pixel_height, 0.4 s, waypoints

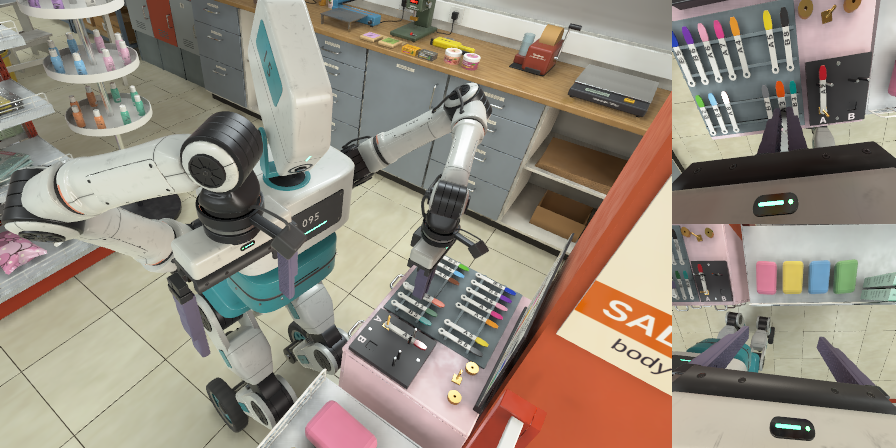R -94 478 338, 0 100 0, -72 0 -69, 128. L 231 716 589, 0 100 1, -60 1 -80, 10. Base. Camera 785, 4 67 74, 100 -6 0

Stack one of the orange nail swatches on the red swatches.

R246314307 L407316065499500500490 B500500500
